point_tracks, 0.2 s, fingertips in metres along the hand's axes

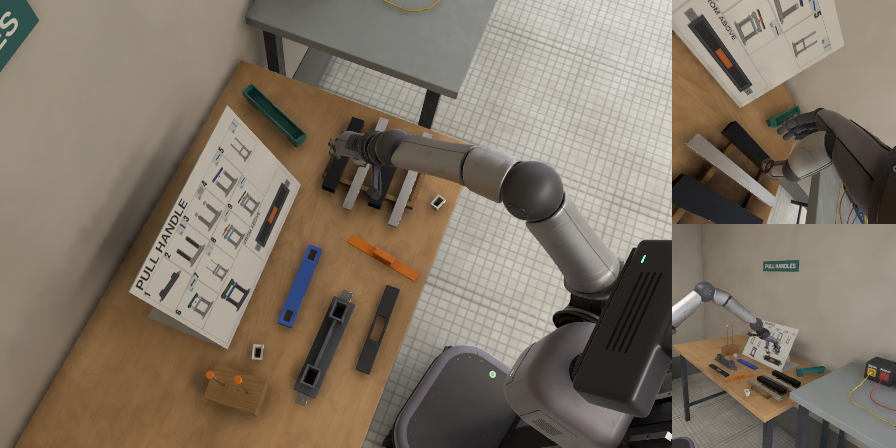R 31 -140 1336, 9 17 98, -89 -43 15, 39, tips 13 15 104, 20 67 105, 5 67 105, -8 34 55. Base. Camera 1349, 1 -37 -93
0: (345.7, 140.7, 1.218)
1: (361.9, 163.4, 1.331)
2: (337.2, 151.9, 1.340)
3 thumb: (0.013, 0.015, 0.104)
4 index: (0.020, 0.067, 0.105)
5 middle: (0.005, 0.067, 0.105)
6 ring: (-0.008, 0.034, 0.055)
base: (0.000, 0.000, 0.000)

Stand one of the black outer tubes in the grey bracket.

0: (339.1, 139.7, 1.275)
1: (358.2, 157.4, 1.389)
2: (331.0, 146.3, 1.398)
3 thumb: (0.013, 0.010, 0.104)
4 index: (0.019, 0.069, 0.105)
5 middle: (0.005, 0.069, 0.105)
6 ring: (-0.009, 0.034, 0.056)
